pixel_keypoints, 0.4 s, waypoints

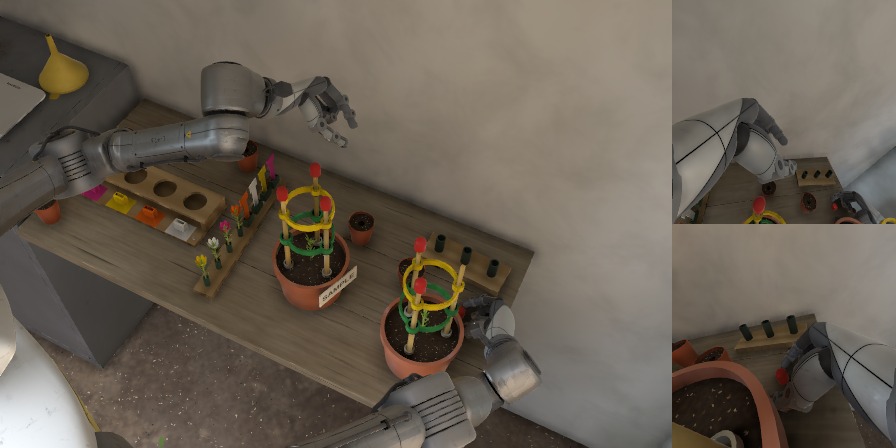R 250 176 1449, -57 0 82, 66 -60 46, 29, tips 13 17 135, 16 77 136, 7 47 80, -11 44 71. L 17 -159 1238, 65 62 43, -35 75 -56, 15, tips 15 -29 134, 17 -73 135, 7 -47 80, -11 -44 71. Base. Camera 2041, 0 -60 -80

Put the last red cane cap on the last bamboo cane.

R668643503619640506628627500t501509499i500491499m500499500r500500500 L463285501506368502512350500t500500499i500500500m500500500r500500499 B500500500
